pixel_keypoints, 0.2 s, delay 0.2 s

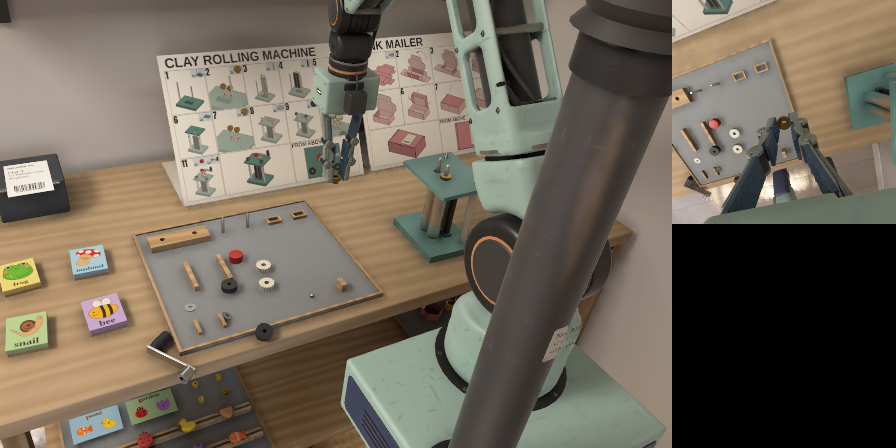R 1 -100 1077, -10 82 57, 91 -16 38, 18. Base. Camera 698, 9 -82 -57

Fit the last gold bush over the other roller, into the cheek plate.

R559286501544381503554379497 B500500500
